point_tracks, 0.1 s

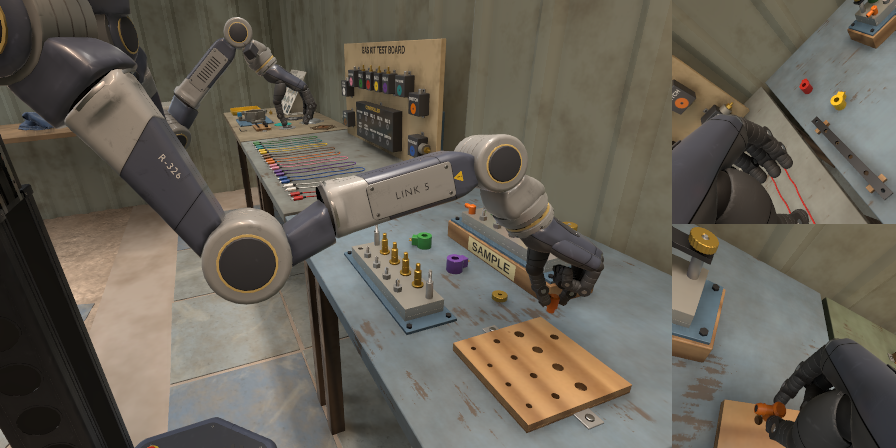R 309 104 572, 6 91 41, 100 -4 -8, 1, tips 15 36 124, 17 60 125, 7 44 68, -10 40 60, -21 40 55. L -105 -268 1036, 5 91 41, -99 11 -12, 39, tips 15 -20 124, 21 -75 125, 4 -74 125, -12 -75 122, -27 -77 109. Base. Camera 425, -5 -91 -41
0: (567.1, 219.0, 0.523)
1: (545.0, 296.3, 0.573)
2: (560.2, 296.0, 0.572)
3: (0.015, 0.036, 0.124)
4: (0.017, 0.060, 0.125)
5: (0.007, 0.044, 0.068)
6: (-0.010, 0.040, 0.060)
7: (-0.021, 0.040, 0.055)
10: (289.4, 69.2, 0.987)
11: (282.5, 119.9, 1.032)
12: (305.6, 118.0, 1.039)
13: (0.015, -0.020, 0.124)
14: (0.021, -0.075, 0.125)
15: (0.004, -0.074, 0.125)
16: (-0.012, -0.075, 0.122)
17: (-0.027, -0.077, 0.109)
base: (0.000, 0.000, 0.000)

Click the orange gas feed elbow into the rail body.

0: (531.7, 188.8, 0.544)
1: (513.2, 265.9, 0.594)
2: (527.2, 265.6, 0.593)
3: (0.016, 0.052, 0.119)
4: (0.019, 0.045, 0.120)
5: (0.007, 0.044, 0.065)
6: (-0.010, 0.041, 0.057)
7: (-0.021, 0.040, 0.053)
10: (289.2, 69.2, 0.987)
11: (282.3, 119.9, 1.033)
12: (305.4, 118.0, 1.040)
17: (-0.027, -0.078, 0.109)
